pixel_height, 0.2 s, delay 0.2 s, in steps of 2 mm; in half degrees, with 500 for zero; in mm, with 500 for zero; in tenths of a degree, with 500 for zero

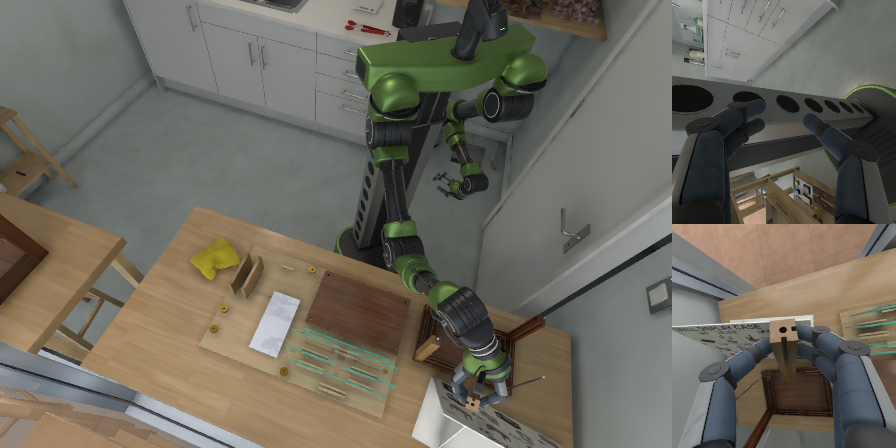R 359 841 105, 2 88 -48, -89 24 40, 20, tips 0 -18 144, 12 19 146, -12 19 146. L 555 1227 1055, -48 50 72, 45 84 -28, 41, tips 0 30 146, 12 -29 146, -12 -29 147. Base. Camera 2038, 5 83 55, 100 -6 0

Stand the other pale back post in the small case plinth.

R511391612483480514485t500522490i500478491m500476489 L438182406500500500499t500500500i500500500m500500500 B500500500
